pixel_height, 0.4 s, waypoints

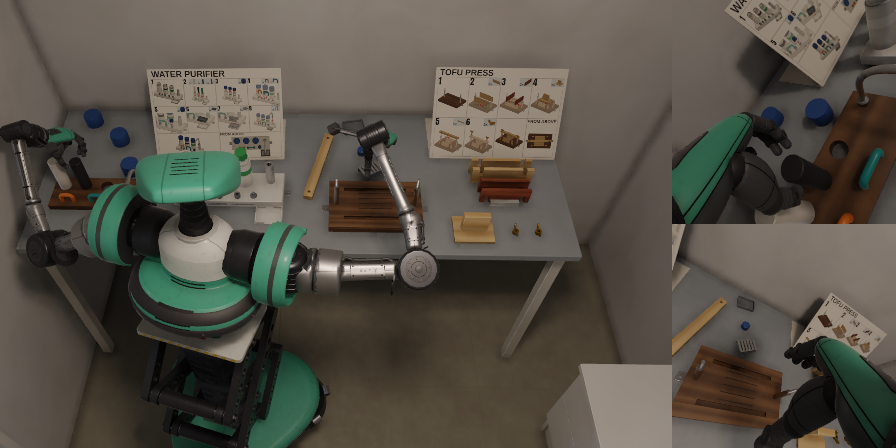R 112 1227 1124, 0 100 0, 28 0 96, 96, tips 15 -12 123, 21 106 124, 4 106 125, -13 107 122, -28 104 102. L -781 1387 1263, 1 100 -1, -51 0 -86, 46, tips 15 -16 124, 24 -78 125, 6 -77 125, -10 -40 66, -22 -39 60. Base. Camera 1533, 1 80 59, 100 -1 0

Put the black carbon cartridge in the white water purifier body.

R372158306t500500500i500500500m500500500r500500500 L074161128500500500499t500501500r500500500l500500500 B500500500
